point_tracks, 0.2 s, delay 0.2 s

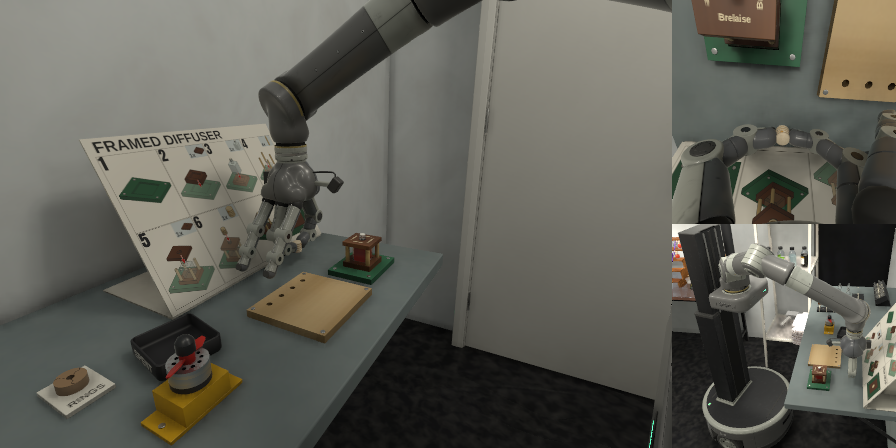R -79 49 729, 2 95 32, -49 29 -83, 11, tips 0 -20 157, 30 121 161, 0 15 159, -30 120 161. Camera 306, -2 -95 -31
0: (292.2, 188.8, 0.691)
1: (300.0, 244.9, 0.742)
2: (290.9, 250.3, 0.716)
3: (0.000, -0.020, 0.157)
4: (0.030, 0.121, 0.161)
5: (0.000, 0.015, 0.159)
6: (-0.030, 0.120, 0.161)

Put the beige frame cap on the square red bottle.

0: (321.4, 160.4, 0.662)
1: (325.6, 221.7, 0.709)
2: (321.3, 224.8, 0.691)
3: (0.000, -0.006, 0.150)
4: (0.030, 0.109, 0.170)
5: (0.000, -0.008, 0.146)
6: (-0.030, 0.108, 0.170)
